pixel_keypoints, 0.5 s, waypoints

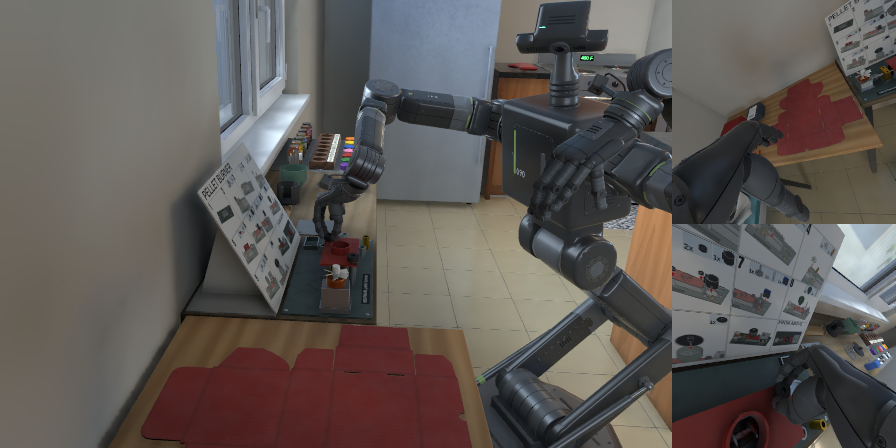R -18 25 1458, -3 94 35, -66 -28 70, 19, tips 13 30 124, 24 60 124, 5 66 126, -10 43 56, -22 42 51. L 357 -28 916, -2 93 36, 96 -8 27, 96, tips 15 12 123, 21 -106 124, 4 -106 125, -13 -107 122, -28 -104 102. Base. Camera 630, 2 -93 -36

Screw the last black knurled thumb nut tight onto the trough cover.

R492428501498504497484494505t501490500i500511501m499509500r500498503l501499502 L743356500762467500697476500 B500500500
